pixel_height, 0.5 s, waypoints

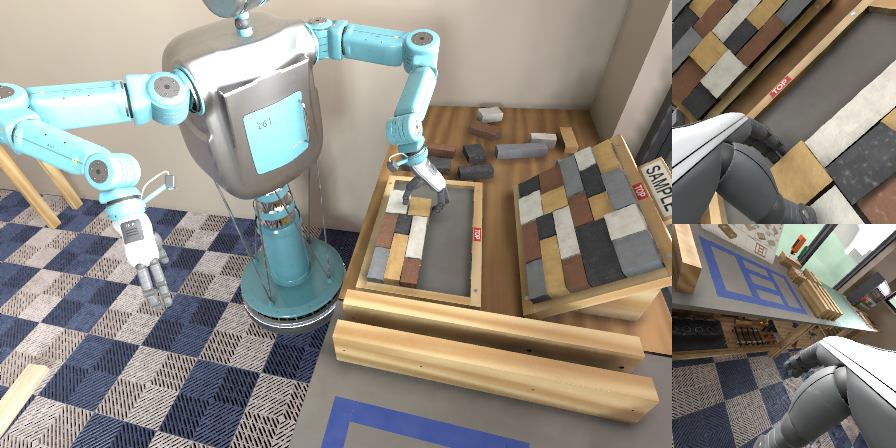R -395 551 487, 0 100 0, 32 0 -95, 96, tips 15 -12 123, 21 106 124, 4 106 125. L 162 678 801, -24 97 7, -93 -25 26, 65, tips 15 -7 124, 21 -86 126, 4 -86 126. Base. Camera 715, -7 67 74, 100 10 0

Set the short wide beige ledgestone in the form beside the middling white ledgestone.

R163278164 L417204037500500500501t500501500i500499500m500499500
